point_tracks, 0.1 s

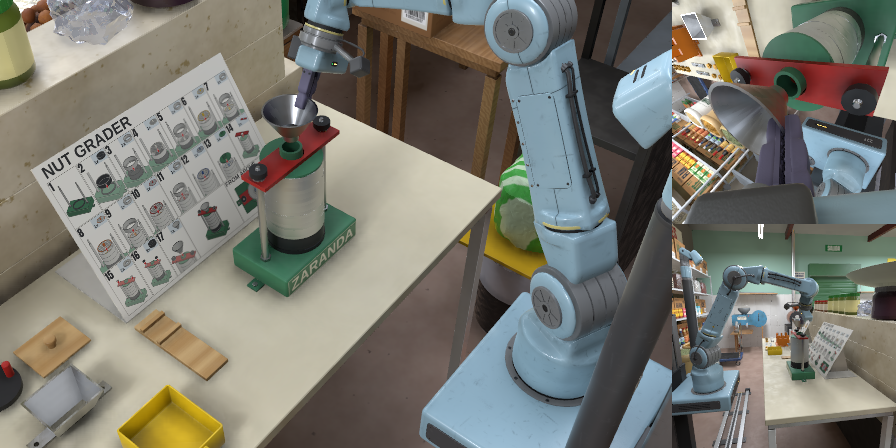R -53 -198 1311, -29 91 28, 46 -12 88, 1. Base. Camera 1091, 0 -71 -70
0: (323.7, 26.7, 1.278)
1: (298.8, 99.9, 1.302)
2: (305.5, 100.0, 1.321)
base: (0.000, 0.000, 0.000)

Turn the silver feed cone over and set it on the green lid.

0: (323.6, 29.5, 1.282)
1: (299.2, 102.4, 1.307)
2: (305.3, 102.5, 1.325)
